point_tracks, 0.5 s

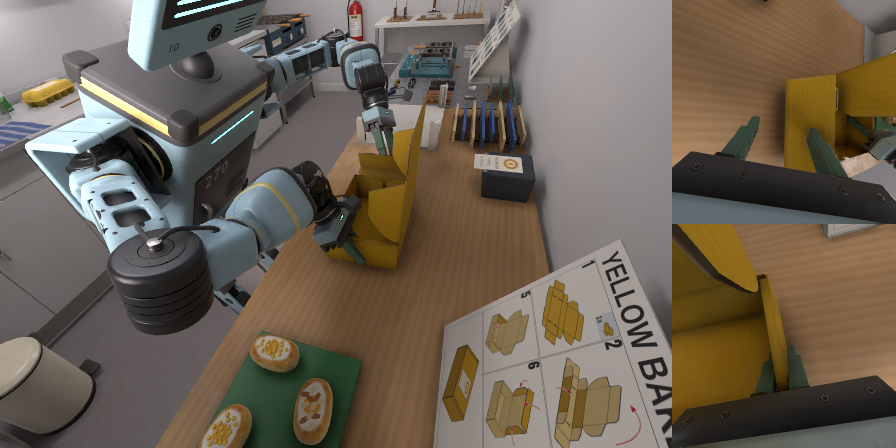R 56 69 678, 58 72 38, -32 64 -70, 11. L 145 -191 842, 27 96 10, -50 23 -83, 66. Base. Camera 533, -9 -74 -67
0: (328.1, 215.0, 0.632)
1: (362.0, 249.4, 0.689)
2: (358.3, 259.4, 0.667)
10: (376.7, 110.1, 0.830)
11: (381.8, 154.2, 0.806)
12: (393.0, 153.0, 0.878)
base: (0.000, 0.000, 0.000)

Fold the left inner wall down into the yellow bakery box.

0: (329.3, 220.3, 0.642)
1: (363.7, 254.0, 0.696)
2: (360.0, 263.8, 0.675)
10: (376.9, 123.7, 0.814)
11: (378.2, 165.7, 0.773)
12: (390.5, 169.3, 0.838)
